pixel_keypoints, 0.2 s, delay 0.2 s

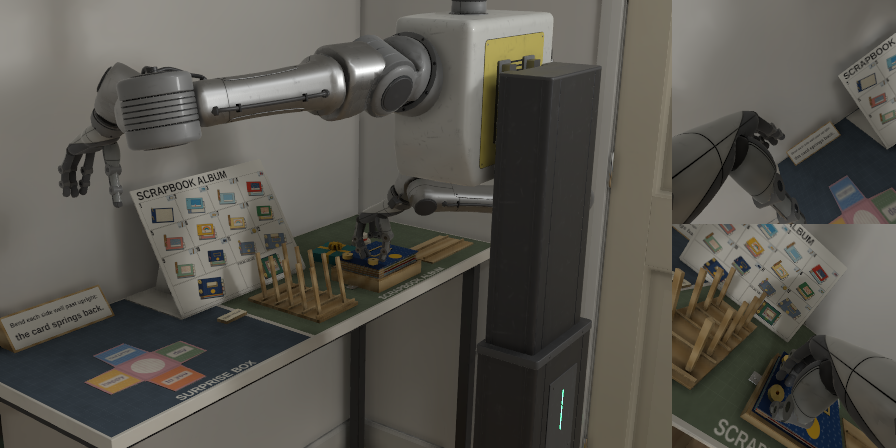R 89 71 2130, 1 95 30, -79 -18 58, 31, tips 15 27 134, 25 74 135, 7 74 136, -11 43 71. L -437 -55 1661, -1 96 29, 79 18 -59, 104, tips 9 10 133, 25 -112 135, 6 -113 135, -11 -113 131. Base. Camera 766, 0 -96 -29

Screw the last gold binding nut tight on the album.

R536471501548541511524545489t500500500m500500500r500500499 L260359500 B500500500
